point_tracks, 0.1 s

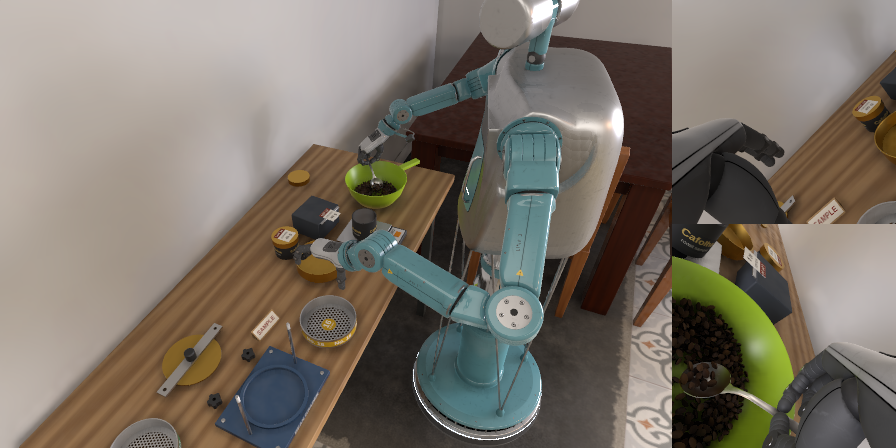R 115 -216 1746, -7 64 76, -91 27 -31, 0, tips 18 36 106, 19 54 108, 6 43 69. L -34 111 1144, -19 63 76, 82 53 -23, 96, tips 15 12 123, 21 -106 124, 4 -106 125. Base. Camera 1076, -6 -76 -65
0: (371.3, 137.0, 1.654)
1: (369.5, 162.3, 1.749)
2: (364.5, 163.6, 1.743)
3: (0.018, 0.036, 0.106)
4: (0.019, 0.054, 0.108)
5: (0.006, 0.043, 0.069)
10: (329.9, 239.7, 1.054)
11: (340.6, 283.9, 1.131)
12: (300.8, 256.8, 1.157)
13: (0.015, 0.012, 0.123)
14: (0.021, -0.106, 0.124)
15: (0.004, -0.106, 0.125)
base: (0.000, 0.000, 0.000)

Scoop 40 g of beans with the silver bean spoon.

0: (370.2, 136.1, 1.656)
1: (369.4, 162.3, 1.747)
2: (364.3, 163.7, 1.741)
3: (0.019, 0.040, 0.104)
4: (0.020, 0.051, 0.106)
5: (0.006, 0.044, 0.069)
